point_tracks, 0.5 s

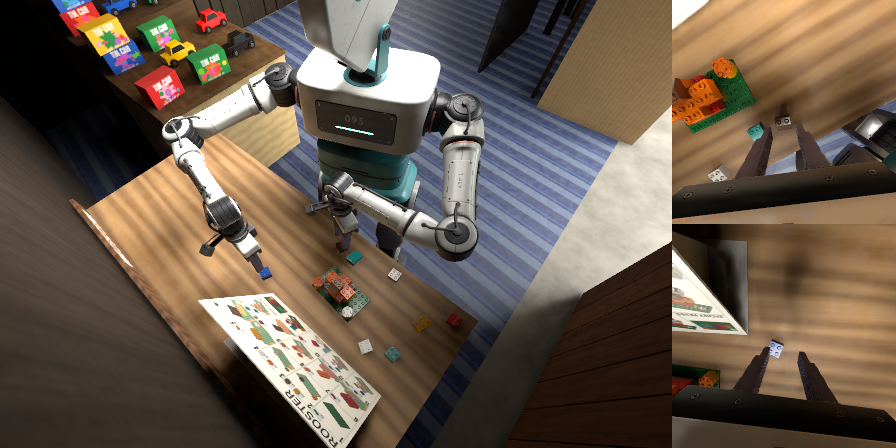R -249 112 959, 4 54 84, -68 -60 42, 51. L 21 47 1018, 4 54 84, -43 -75 51, 43. Base. Camera 938, -4 -54 -84
0: (240.7, 240.6, 0.858)
1: (259.3, 268.0, 0.944)
2: (245.8, 252.6, 0.974)
10: (340.3, 216.7, 0.917)
11: (337.2, 230.1, 1.034)
12: (345.9, 245.4, 1.002)
base: (0.000, 0.000, 0.000)

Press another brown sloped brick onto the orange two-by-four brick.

0: (240.9, 240.6, 0.858)
1: (259.3, 268.0, 0.944)
2: (245.8, 252.6, 0.974)
10: (340.7, 220.1, 0.930)
11: (337.3, 233.1, 1.046)
12: (346.3, 248.1, 1.015)
